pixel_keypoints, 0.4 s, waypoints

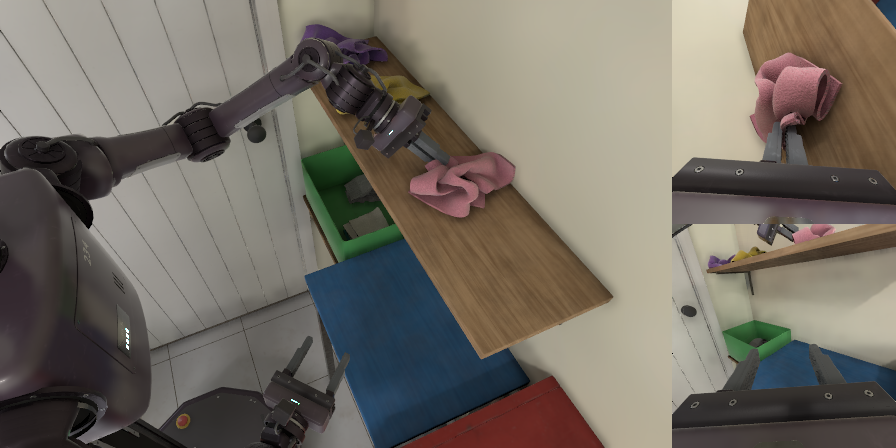R -18 231 772, 44 -67 60, 90 32 -30, 64. L 191 -118 789, 80 56 19, -45 37 81, 5. Base. Camera 1800, -5 -61 -79

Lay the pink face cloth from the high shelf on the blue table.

R456783500 L515274388574341369580330371 B500500500
